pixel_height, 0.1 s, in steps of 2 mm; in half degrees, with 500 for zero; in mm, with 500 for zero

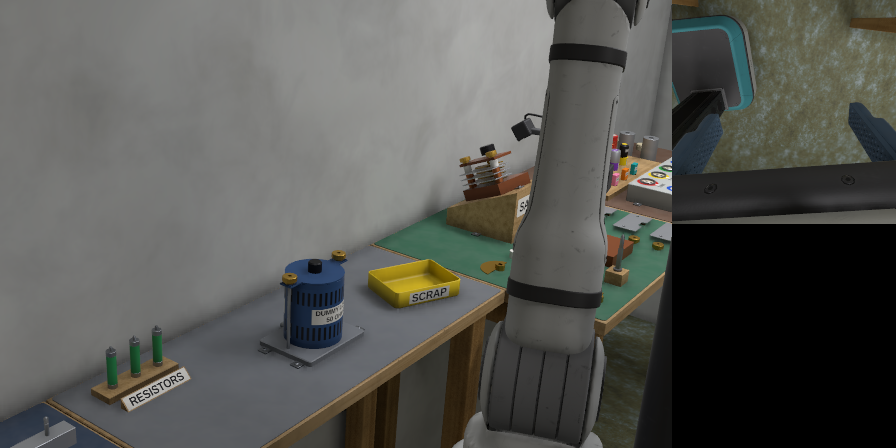R 353 507 1259, 0 100 0, 44 0 90, 110. Camera 1603, 1 37 93, 100 -4 0

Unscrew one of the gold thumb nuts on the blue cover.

R568236548500500500460
